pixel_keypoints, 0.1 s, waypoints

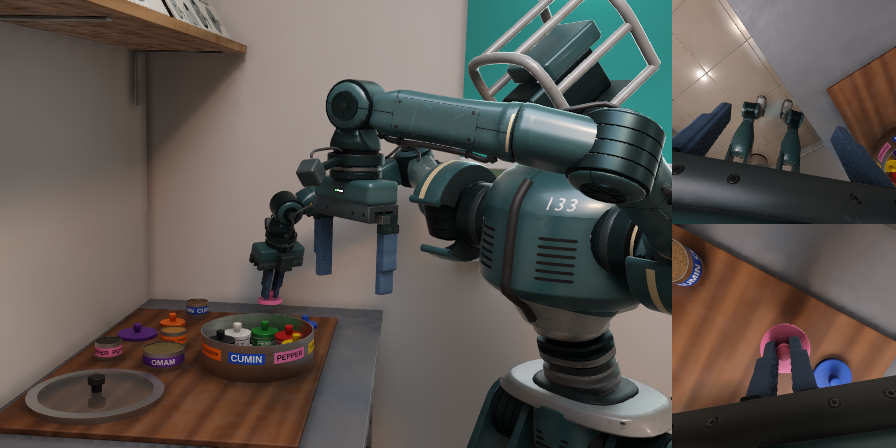R -148 153 1696, -20 90 39, 82 -6 57, 14. L 21 63 943, -3 99 15, -61 -14 78, 110. Base. Camera 1361, 3 -99 -15

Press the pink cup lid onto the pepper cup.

R424514474410587475418586472 L518431500 B500500500
